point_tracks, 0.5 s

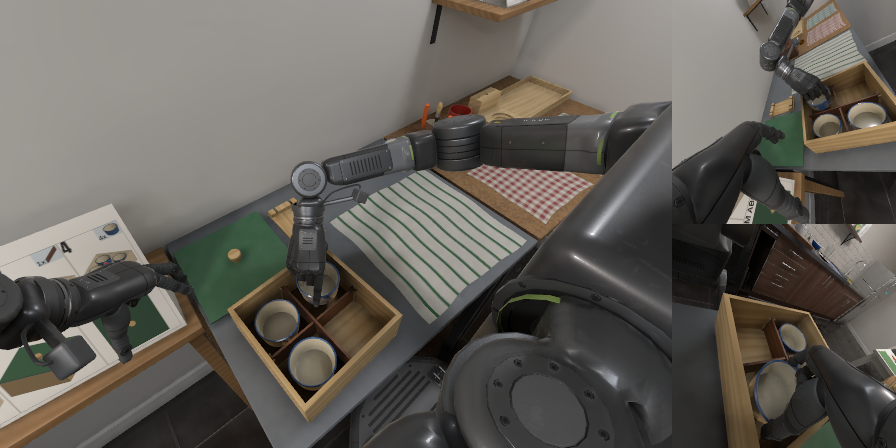R -39 120 701, 2 66 75, -4 75 -66, 62, tips 15 -5 125, 15 100 125, 6 45 63, -10 43 56, -22 42 51. L -266 140 480, 2 65 76, -41 70 -59, 96, tips 15 12 123, 24 -105 125, 6 -107 125, -10 -40 66, -22 -39 60. Base. Camera 692, -2 -66 -75
0: (313.1, 244.5, 0.611)
1: (318.4, 262.6, 0.728)
2: (315.4, 295.4, 0.674)
3: (0.015, -0.005, 0.125)
4: (0.015, 0.100, 0.125)
5: (0.006, 0.045, 0.063)
6: (-0.010, 0.043, 0.056)
7: (-0.022, 0.042, 0.051)
10: (111.4, 274.0, 0.389)
11: (124.4, 353.7, 0.446)
12: (182.5, 285.6, 0.514)
13: (0.015, 0.012, 0.123)
14: (0.024, -0.105, 0.125)
15: (0.006, -0.107, 0.125)
16: (-0.010, -0.040, 0.066)
17: (-0.022, -0.039, 0.060)
base: (0.000, 0.000, 0.000)

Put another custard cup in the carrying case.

0: (314.6, 255.9, 0.637)
1: (319.0, 274.2, 0.749)
2: (316.7, 300.4, 0.705)
3: (0.016, 0.016, 0.127)
4: (0.016, 0.080, 0.129)
6: (-0.011, 0.042, 0.056)
10: (111.4, 274.1, 0.389)
11: (124.5, 353.7, 0.446)
12: (182.5, 285.6, 0.514)
14: (0.024, -0.106, 0.124)
15: (0.006, -0.106, 0.125)
16: (-0.010, -0.041, 0.067)
17: (-0.021, -0.039, 0.060)
